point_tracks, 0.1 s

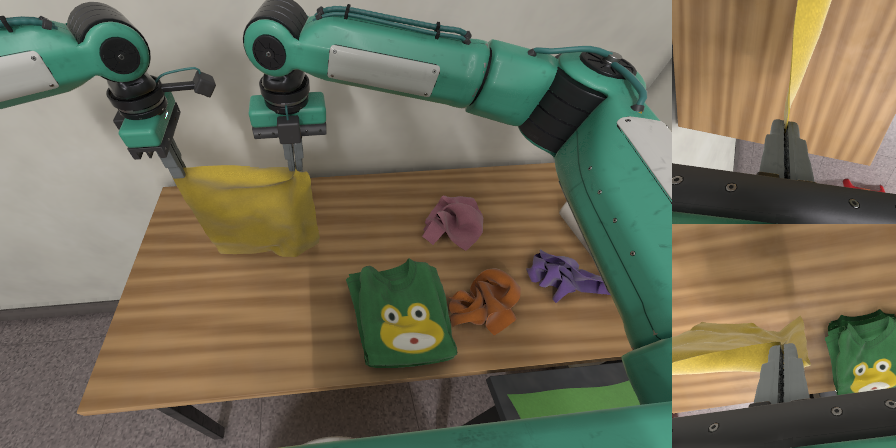R -72 -109 566, 0 59 80, 99 -8 6, 2. L -274 -95 555, 0 59 81, 10 80 -59, 2. Base. Head -6 49. Camera 1429, 0 -66 -75
0: (286.0, 100.4, 0.470)
1: (287.9, 162.0, 0.566)
2: (300.5, 161.1, 0.567)
10: (143.9, 106.8, 0.458)
11: (175.7, 172.6, 0.548)
12: (178.1, 163.7, 0.561)
base: (0.000, 0.000, 0.000)
head: (-0.098, 0.849)

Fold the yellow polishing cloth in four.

0: (285.8, 100.2, 0.469)
1: (288.3, 161.8, 0.565)
2: (299.9, 161.0, 0.567)
10: (143.6, 107.0, 0.458)
11: (175.6, 172.8, 0.548)
12: (178.1, 163.7, 0.562)
